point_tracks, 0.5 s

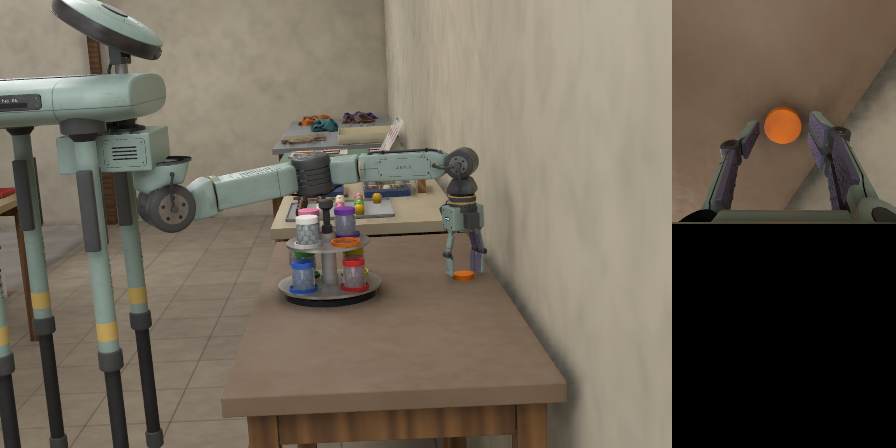R 301 100 1994, 5 98 20, 91 -13 40, 62. Base. Camera 539, -5 -98 -20
0: (461.8, 215.6, 1.970)
1: (447.9, 268.2, 1.977)
2: (477.4, 263.0, 2.010)
base: (0.000, 0.000, 0.000)

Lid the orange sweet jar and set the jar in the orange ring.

0: (461.8, 219.0, 1.971)
1: (455.2, 270.2, 1.987)
2: (470.4, 267.5, 2.004)
